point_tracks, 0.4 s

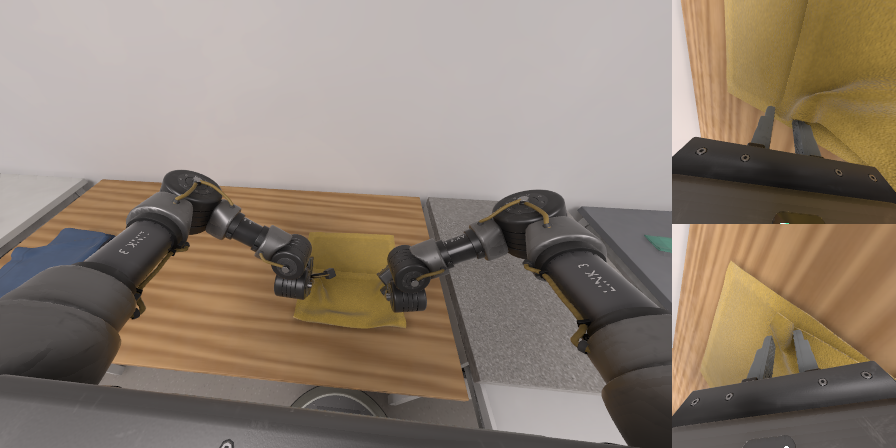R 175 181 728, 6 7 100, 63 77 -9, 27. L -90 157 749, 7 7 100, -9 99 -6, 26. Base. Head 5 48. Camera 828, 0 -67 -74
0: (397.0, 286.5, 0.609)
1: (384.2, 272.9, 0.730)
2: (393.6, 284.4, 0.726)
10: (300.2, 275.8, 0.630)
11: (307.6, 276.9, 0.748)
12: (308.9, 263.0, 0.751)
base: (0.000, 0.000, 0.000)
head: (0.088, 0.838)

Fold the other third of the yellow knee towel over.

0: (399.7, 289.5, 0.575)
1: (385.6, 274.4, 0.697)
2: (395.9, 287.0, 0.693)
10: (297.6, 277.7, 0.597)
11: (305.8, 279.1, 0.715)
12: (307.2, 263.4, 0.718)
head: (0.091, 0.837)
